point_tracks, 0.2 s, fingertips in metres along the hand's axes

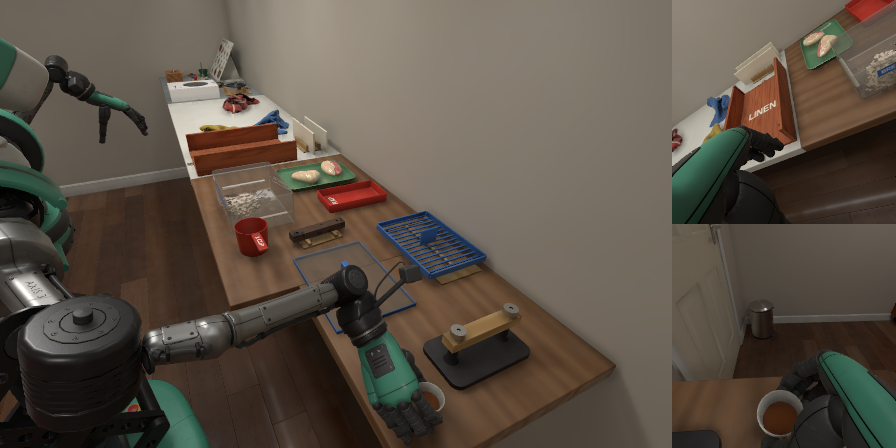R 142 275 561, 57 68 46, 7 52 -85, 42, tips 15 13 124, 21 69 126, 4 70 125, -12 66 122, -28 90 109. L -638 -266 1099, 0 85 53, -76 34 -55, 96, tips 15 12 123, 21 -106 124, 4 -106 125, -13 -107 122, -28 -104 102. Base. Camera 560, 0 -85 -53
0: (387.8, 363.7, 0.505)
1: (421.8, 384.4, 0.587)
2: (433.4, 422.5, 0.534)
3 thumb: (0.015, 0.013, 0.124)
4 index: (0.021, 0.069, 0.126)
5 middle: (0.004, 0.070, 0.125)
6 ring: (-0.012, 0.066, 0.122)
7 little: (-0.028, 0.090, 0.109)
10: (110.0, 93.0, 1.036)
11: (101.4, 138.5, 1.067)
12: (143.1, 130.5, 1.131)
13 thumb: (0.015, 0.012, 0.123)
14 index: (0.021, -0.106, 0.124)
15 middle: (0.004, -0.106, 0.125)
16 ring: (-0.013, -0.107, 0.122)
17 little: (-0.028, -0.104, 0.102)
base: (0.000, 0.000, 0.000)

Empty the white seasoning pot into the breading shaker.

0: (388.4, 360.1, 0.501)
1: (424.0, 386.3, 0.576)
2: (432.5, 413.8, 0.537)
3 thumb: (0.016, 0.029, 0.123)
4 index: (0.021, 0.064, 0.125)
5 middle: (0.004, 0.067, 0.125)
6 ring: (-0.012, 0.065, 0.122)
10: (110.0, 93.0, 1.036)
11: (101.3, 138.5, 1.067)
12: (143.1, 130.5, 1.132)
